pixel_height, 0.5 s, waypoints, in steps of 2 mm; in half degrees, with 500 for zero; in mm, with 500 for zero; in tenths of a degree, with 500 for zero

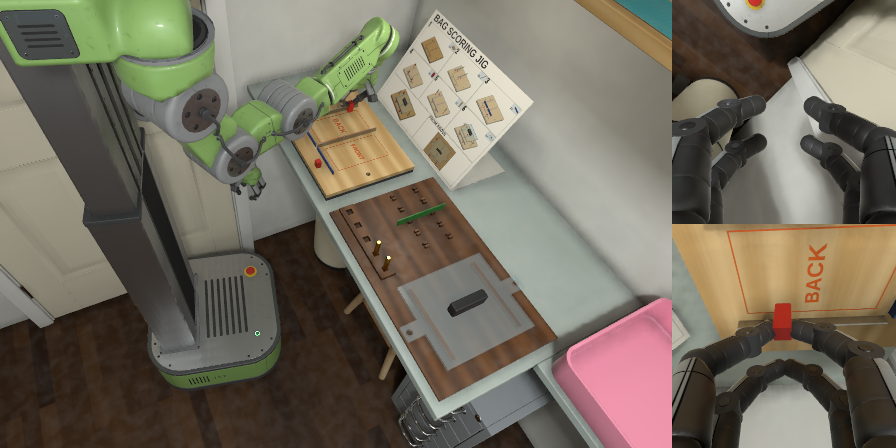R 105 836 1038, -17 93 32, -90 -2 -44, 8, tips 18 -12 146, 18 11 145, -18 5 145, -18 -5 145. L -198 1217 991, -5 99 13, -93 -9 36, 29, tips 18 23 147, 18 -22 147, -18 -22 147, -18 23 147. Base. Camera 1817, 7 81 58, 100 -8 0

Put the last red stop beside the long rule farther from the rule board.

R344087478501500499493t500521489i500470482m500470480r500530480 L247189300500500500500t500500500i500500500m500500500r500500500
